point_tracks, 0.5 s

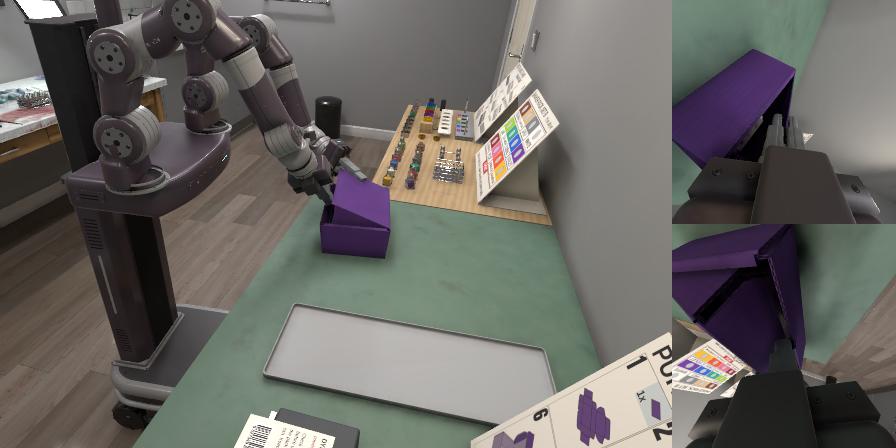R -20 -65 1051, 40 50 76, -91 26 31, 0. L 62 -116 1120, 69 64 -33, 44 -74 -51, 8. Base. Camera 574, 5 -86 -51
0: (304.8, 167.5, 0.959)
1: (330.7, 195.6, 1.048)
2: (323.4, 197.9, 1.054)
10: (327.2, 152.5, 1.160)
11: (360.9, 174.9, 1.113)
12: (355.9, 183.4, 1.128)
base: (0.000, 0.000, 0.000)

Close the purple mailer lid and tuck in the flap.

0: (305.1, 143.0, 0.925)
1: (331.4, 173.5, 1.015)
2: (323.8, 176.1, 1.021)
10: (326.7, 153.0, 1.161)
11: (359.7, 176.3, 1.115)
12: (355.4, 183.6, 1.128)
